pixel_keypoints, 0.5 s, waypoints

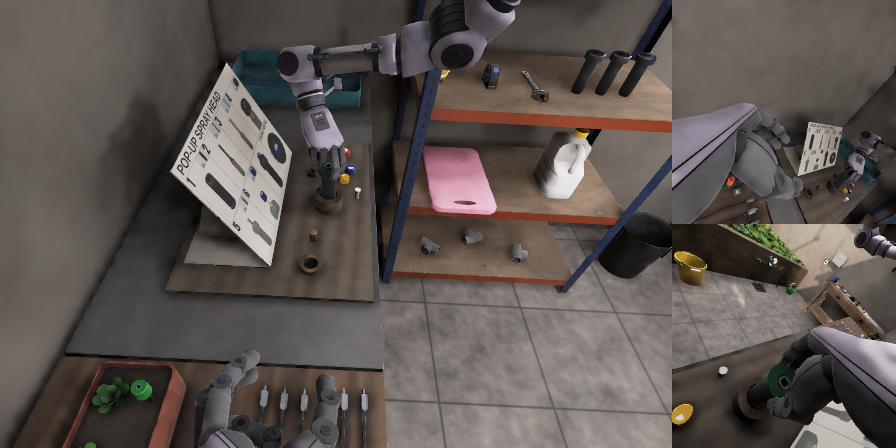R -16 -136 914, -4 69 73, 47 65 -59, 43, tips 15 18 124, 23 76 125, 5 76 125, -12 43 56, -28 40 51. L -43 133 330, 17 -35 92, 98 18 -11, 52, tips 15 -14 125, 23 -80 126, 5 -81 125, -11 -40 66, -27 -37 60. Base. Camera 1563, 4 -68 -73

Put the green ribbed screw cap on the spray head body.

R494352505499410500487425511t505541485i498477494m500477493r500500500l500500500 L388906498492747498407717499t500501500i500500500m500500500r500500500l500500500 B500500500
